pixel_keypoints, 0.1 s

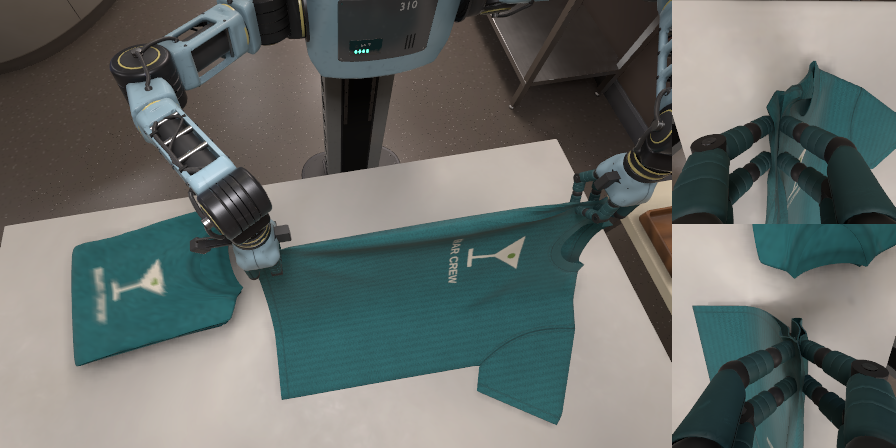R -120 66 664, 1 41 91, -17 -90 41, 1, tips 18 3 129, 19 20 129, -19 21 129, -19 6 127. L 467 -31 702, 1 41 91, 18 90 -41, 1, tips 19 3 130, 19 -15 131, -19 -17 129, -19 1 128. Base. Camera 852, -1 -41 -91

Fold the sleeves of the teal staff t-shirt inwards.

R413517456429565464428551462t500522484i500464480m500465481r500528474 L809421460762480468758468465t500474482i500540472m500533481r500470476 B500500500
